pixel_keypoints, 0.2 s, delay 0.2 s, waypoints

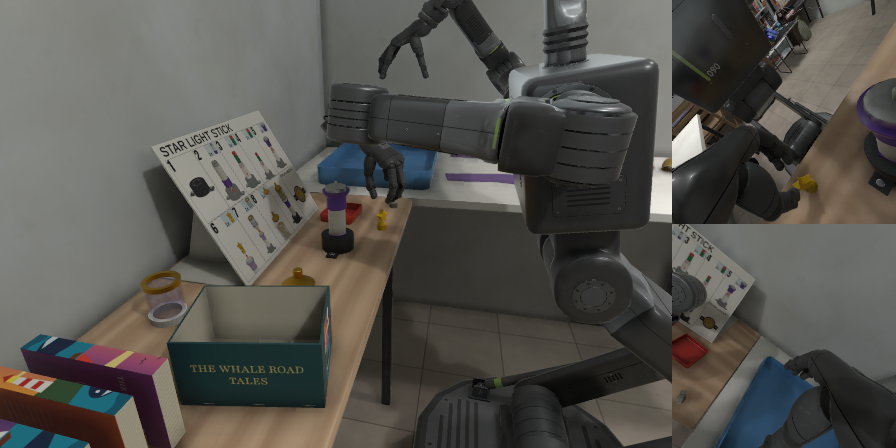R 185 -409 1145, 3 92 39, -96 -8 28, 96, tips 15 -12 123, 21 106 124, 4 106 125, -13 107 122, -28 104 102. L 109 -67 984, 3 92 39, -77 -23 59, 30, tips 15 -24 124, 24 -69 125, 6 -69 126, -10 -40 66, -21 -39 60. Base. Camera 415, -3 -92 -39

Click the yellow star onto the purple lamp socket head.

R568204500588275500545276500 L546383502537456500553462504t500499500i500500500m500500500r500499499l501500500 B500501500
